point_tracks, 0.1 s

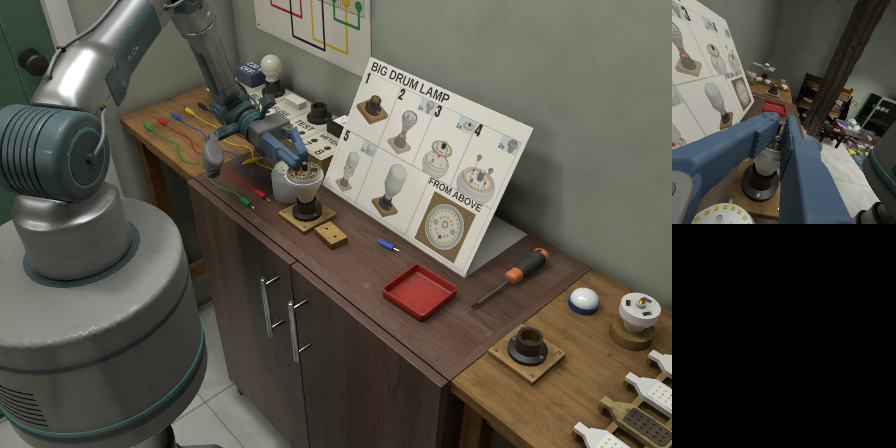R -79 -126 1346, 62 54 -56, -78 40 -48, 8. Base. Camera 863, -4 -79 -62
0: (262.7, 132.9, 1.413)
1: (301.5, 158.2, 1.352)
2: (290.5, 163.0, 1.339)
base: (0.000, 0.000, 0.000)

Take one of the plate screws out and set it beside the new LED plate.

0: (262.3, 132.5, 1.412)
1: (301.1, 157.9, 1.351)
2: (290.2, 162.6, 1.338)
